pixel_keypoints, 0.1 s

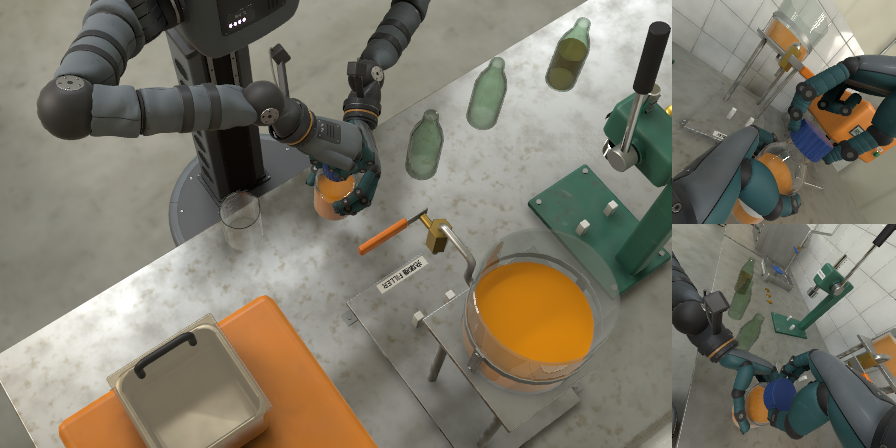R 2 -97 1416, -1 42 91, 100 1 1, 38, tips 16 20 124, 24 72 125, 6 73 125, -10 43 56, -22 42 51. L -12 -50 1477, -70 71 -11, -70 -65 29, 48, tips 12 -10 123, 20 -73 125, 4 -74 126, -13 -78 122, -28 -81 109. Camera 2271, 1 -43 -90

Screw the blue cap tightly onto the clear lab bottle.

R501349501486409501514409501t501533490i498482495m499483494r500499500l501499501 L542377500481437498503468501t502467495i500519496m500510497r500506499l501504500
